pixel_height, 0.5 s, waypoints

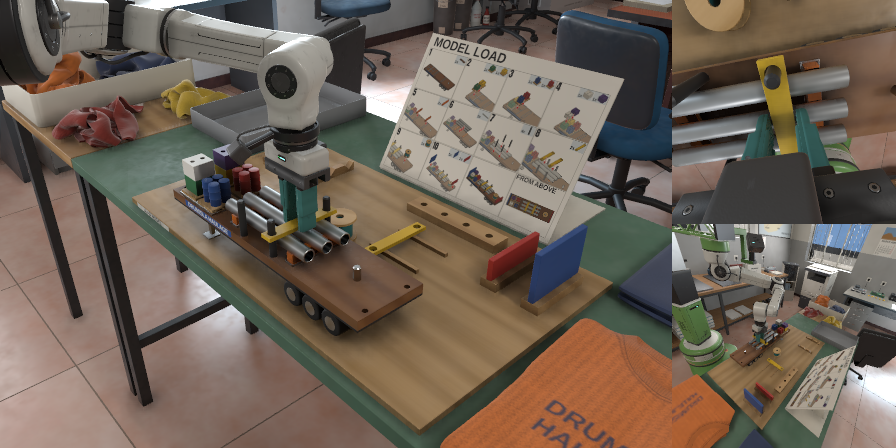R -64 487 835, 0 100 0, 65 0 -76, 26. Base. Camera 606, -1 51 86, 100 2 0

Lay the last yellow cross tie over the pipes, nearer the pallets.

R299206137500500500506 B500500500
